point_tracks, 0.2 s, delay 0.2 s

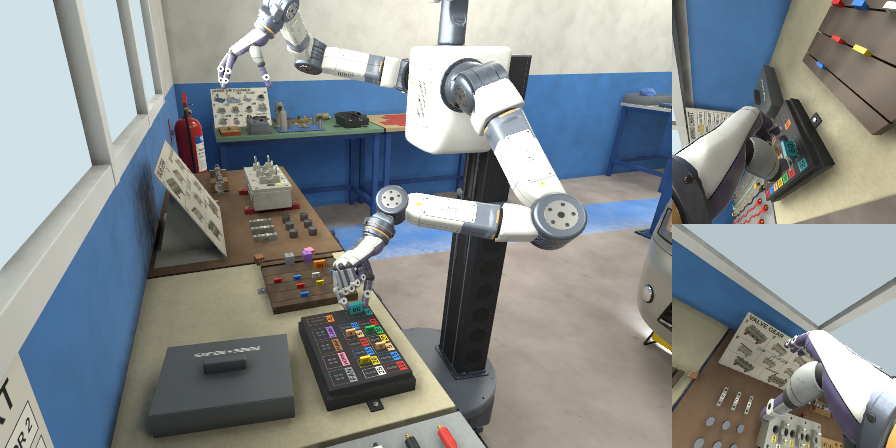R -240 -376 1115, 0 92 39, -98 7 -17, 96, tips 15 -12 123, 21 106 124, 4 106 125, -13 107 122, -28 104 102. L 40 164 861, 12 99 -9, 95 -9 29, 12, tips 13 -29 124, 15 -65 125, 7 -45 63, -10 -43 56, -22 -42 51. Base. Camera 1352, 0 -92 -39
0: (241.5, 33.6, 1.068)
1: (267.4, 82.5, 1.125)
2: (223.3, 83.2, 1.104)
3: (0.015, -0.012, 0.123)
4: (0.021, 0.106, 0.124)
5: (0.004, 0.106, 0.125)
6: (-0.013, 0.107, 0.122)
7: (-0.028, 0.104, 0.102)
10: (347.5, 244.5, 0.872)
11: (361.7, 301.0, 0.866)
12: (347.3, 303.2, 0.856)
13: (0.013, -0.029, 0.124)
14: (0.015, -0.065, 0.125)
15: (0.007, -0.045, 0.063)
16: (-0.010, -0.043, 0.056)
17: (-0.022, -0.042, 0.051)
base: (0.000, 0.000, 0.000)

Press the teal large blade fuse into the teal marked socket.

0: (241.1, 33.8, 1.067)
1: (267.0, 82.7, 1.123)
2: (222.8, 83.4, 1.103)
10: (348.5, 250.8, 0.877)
11: (360.3, 307.3, 0.869)
12: (351.3, 308.8, 0.864)
13: (0.020, -0.069, 0.104)
14: (0.024, -0.022, 0.101)
16: (-0.011, -0.042, 0.056)
17: (-0.021, -0.041, 0.051)
